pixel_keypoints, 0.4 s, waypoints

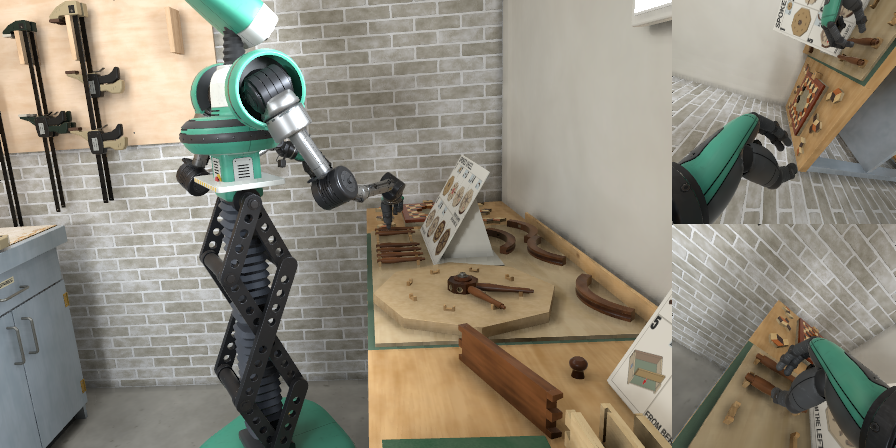R 180 -6 1833, 9 87 49, 3 -50 87, 26, tips 15 26 124, 24 67 125, 6 67 125, -10 40 66, -21 39 60. L -58 -186 2035, 34 66 67, -94 28 20, 26, tips 15 -26 124, 24 -67 126, 7 -68 125, -10 -41 66, -21 -39 59. Base. Camera 1344, -7 -97 -23

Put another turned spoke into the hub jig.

R550464504551516501551504506t500500500m500499500r500500500l500500500 Lt500500500i500501500m500500500r500500500l500500500
